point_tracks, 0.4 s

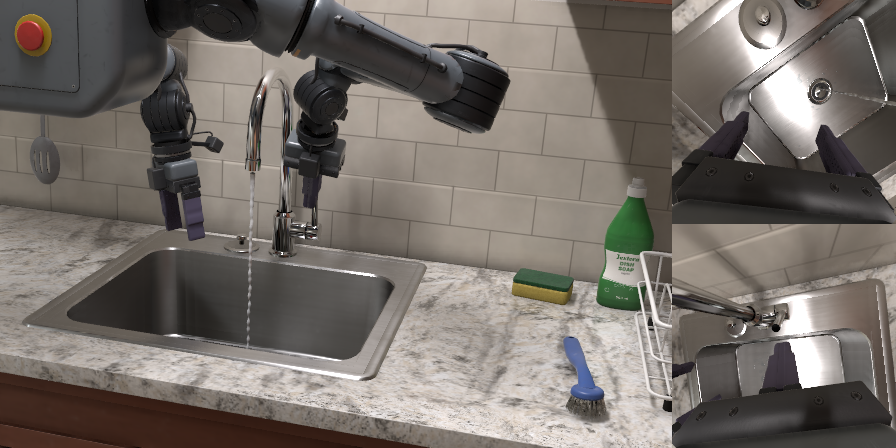R -44 -45 1598, -9 76 64, 96 23 -13, 0. L -267 6 1607, 11 96 25, 52 16 -84, 94. Base. Camera 733, 5 -95 -29
0: (315.1, 140.9, 1.522)
1: (304.3, 196.0, 1.600)
2: (315.2, 198.5, 1.597)
10: (172.6, 159.8, 1.577)
11: (196.0, 231.9, 1.559)
12: (171.5, 221.3, 1.655)
base: (0.000, 0.000, 0.000)

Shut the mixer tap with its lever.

0: (320.8, 133.8, 1.554)
1: (309.8, 188.1, 1.632)
2: (320.6, 190.6, 1.629)
10: (172.7, 159.6, 1.577)
11: (196.2, 231.7, 1.560)
12: (171.7, 221.1, 1.656)
